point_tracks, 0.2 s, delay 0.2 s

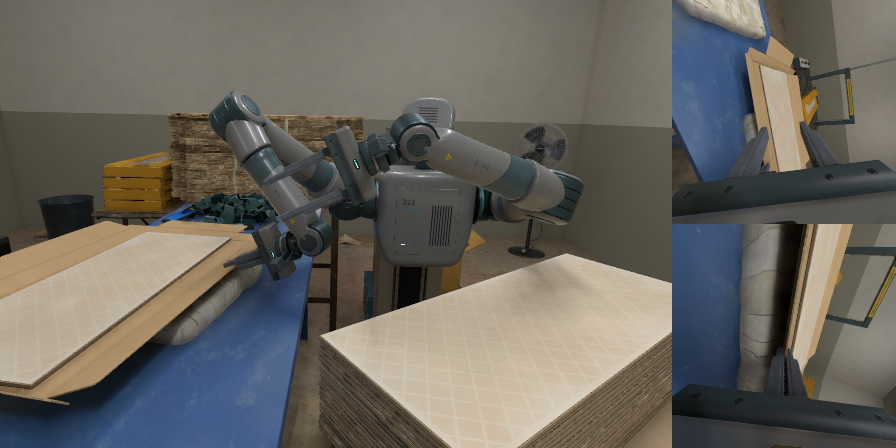R -268 106 1020, -86 29 43, -39 -90 -17, 3. L -102 -47 722, -91 39 13, -41 -90 -16, 58. Camera 465, 2 -96 -27
0: (266.6, 252.7, 0.968)
1: (231.6, 268.6, 1.022)
2: (227.8, 260.8, 1.018)
10: (339.1, 169.8, 0.706)
11: (269.1, 177.3, 0.716)
12: (287.8, 216.7, 0.728)

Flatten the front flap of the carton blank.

0: (270.6, 250.8, 0.965)
1: (238.1, 271.9, 1.022)
2: (229.4, 254.7, 1.013)
10: (340.4, 169.3, 0.706)
11: (270.3, 176.8, 0.716)
12: (289.1, 216.1, 0.728)
